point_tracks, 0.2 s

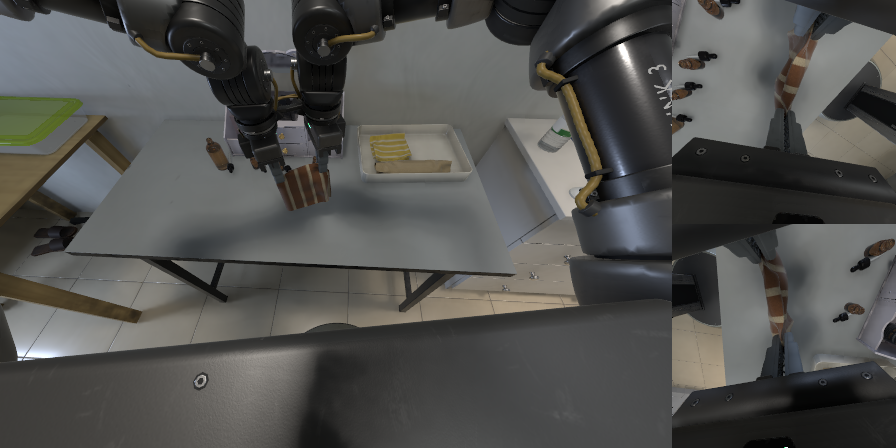R -33 -138 527, -5 54 84, -33 -80 50, 4. L -131 -110 510, 5 52 85, 33 80 -50, 3. Base. Head -5 58. Camera 553, 0 -53 -85
0: (320.7, 116.2, 0.426)
1: (322.5, 167.8, 0.521)
2: (319.4, 160.9, 0.533)
10: (259.6, 128.4, 0.407)
11: (278.5, 178.4, 0.504)
12: (276.4, 171.3, 0.516)
base: (0.000, 0.000, 0.000)
head: (-0.089, 1.011)

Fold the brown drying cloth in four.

0: (321.0, 116.3, 0.426)
1: (322.6, 167.8, 0.521)
2: (319.6, 161.0, 0.532)
10: (260.0, 127.9, 0.407)
11: (278.6, 177.5, 0.504)
12: (276.8, 171.5, 0.514)
base: (0.000, 0.000, -0.089)
head: (-0.090, 1.010)
